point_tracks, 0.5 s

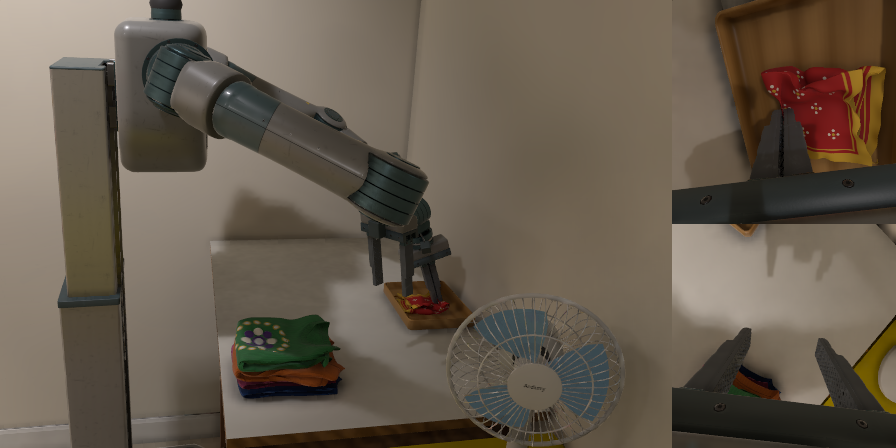R 124 133 1420, 9 95 31, 65 19 -74, 80. L 273 200 1758, 29 89 37, -94 34 -10, 2. Base. Camera 1539, 5 -95 -32
0: (388.1, 232.1, 1.382)
1: (375.6, 277.8, 1.457)
2: (408.0, 289.5, 1.383)
10: (425.1, 258.2, 1.714)
11: (431.7, 297.9, 1.757)
12: (439.2, 295.0, 1.759)
base: (0.000, 0.000, 0.000)

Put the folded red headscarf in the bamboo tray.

0: (388.0, 232.1, 1.382)
1: (375.6, 277.8, 1.457)
2: (407.9, 289.4, 1.383)
10: (427.6, 258.8, 1.716)
11: (431.5, 299.4, 1.758)
12: (444.0, 294.6, 1.761)
